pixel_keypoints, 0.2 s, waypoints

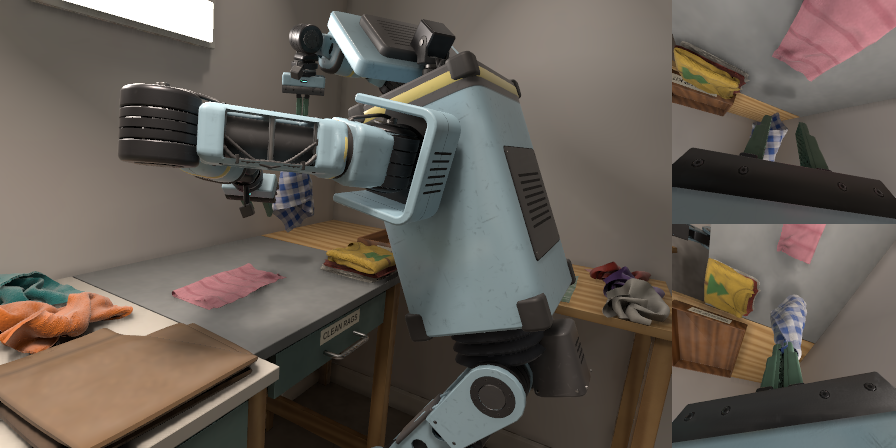R -94 -284 1187, -8 91 41, -99 -5 -10, 3. L -181 -33 1031, 5 49 87, -99 -9 11, 35. Base. Camera 1192, 7 -98 -19

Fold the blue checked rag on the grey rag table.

R467277499471345499460344499 L412434499413476499435479499 B470529500
